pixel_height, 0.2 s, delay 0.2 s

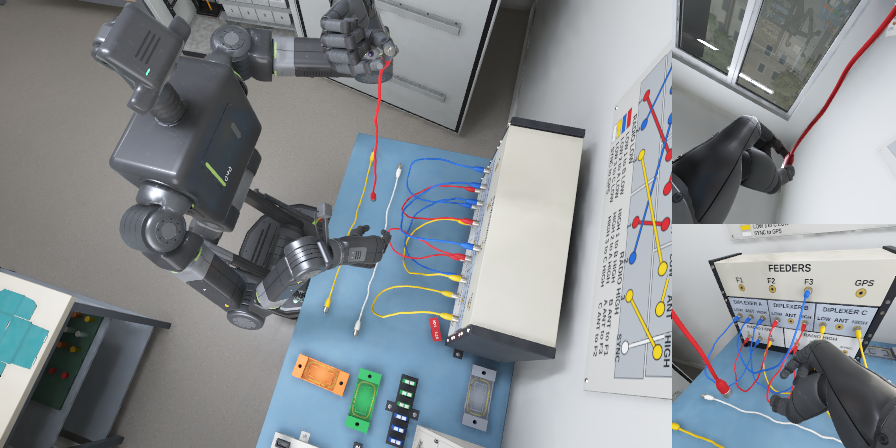R -17 923 311, 18 77 61, 96 0 -29, 15, tips 15 26 124, 15 68 125, 6 44 74, -10 40 66, -22 39 60. L 11 441 393, 62 -42 -66, 73 0 68, 2, tips 14 -35 124, 16 -60 126, 6 -45 64, -10 -43 57, -22 -42 52. Base. Camera 1150, -11 93 34, 99 12 0

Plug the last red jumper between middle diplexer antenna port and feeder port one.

R374230227500500500501t500500499i500500500m500500500r500500500l500500500 L382056710500500500498t501494499i501508498m500500500r500499499l500500500 B500500500
